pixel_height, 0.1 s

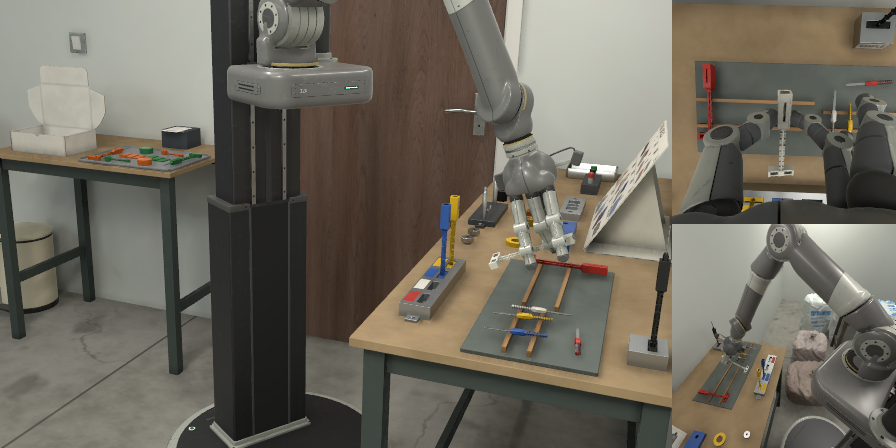R 421 437 1389, 38 92 -13, -39 3 -92, 10, tips 0 -18 175, 30 101 174, 0 15 177, -30 95 176. Base. Camera 556, 0 28 96, 100 -2 0

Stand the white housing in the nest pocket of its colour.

R537233131498501487490t500522489i500500500m500466481r500500500 B500500500
